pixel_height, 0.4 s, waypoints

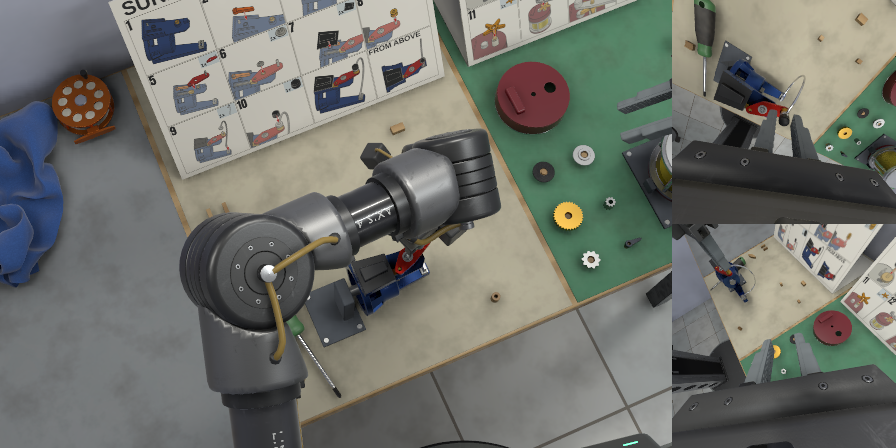R 360 1159 515, -71 71 -2, -2 1 100, 30. L 104 1201 384, 0 100 0, 76 0 66, 21. Base. Camera 1372, -1 95 31, 100 1 0

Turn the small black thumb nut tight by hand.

R630120213 L425231171500390500500 B500500500
